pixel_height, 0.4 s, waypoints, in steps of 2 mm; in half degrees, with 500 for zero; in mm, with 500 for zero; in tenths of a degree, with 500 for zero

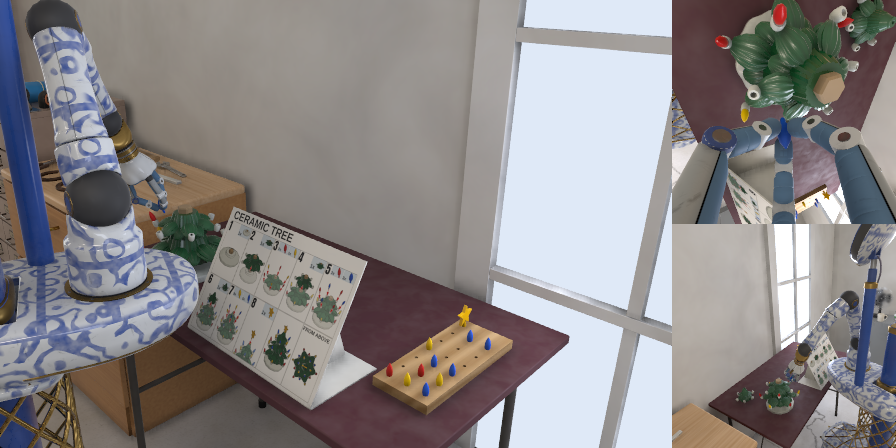R -446 552 1512, 36 90 23, 89 -41 20, 9, tips 0 -12 146, 10 6 146, -12 6 146. Base. Camera 1514, 0 37 93, 100 -1 0

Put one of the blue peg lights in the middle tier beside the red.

R152218462501500500491t500508496i491495495m509494495 B500500500
